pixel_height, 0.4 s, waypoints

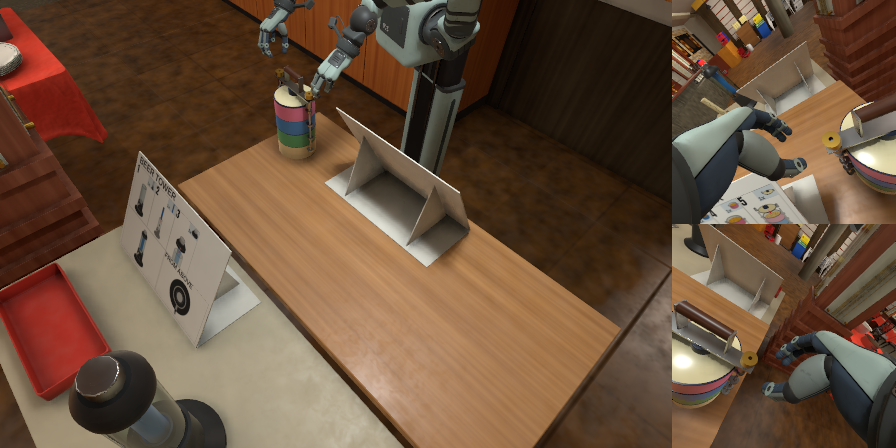R -162 688 1231, 11 97 -23, -86 -2 -51, 36, tips 12 15 105, 20 64 105, 6 64 105, -8 34 55. L -22 688 1041, -22 97 14, 57 1 82, 36, tips 13 -15 104, 20 -63 105, 5 -63 105, -8 -34 55. Base. Camera 979, 2 77 63, 100 -2 0

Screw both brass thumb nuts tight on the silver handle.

R273028322521495512499i500500500m500500500r500500500 L339089320486523483500t500500500i500500500m500500499r500500500 B500500500
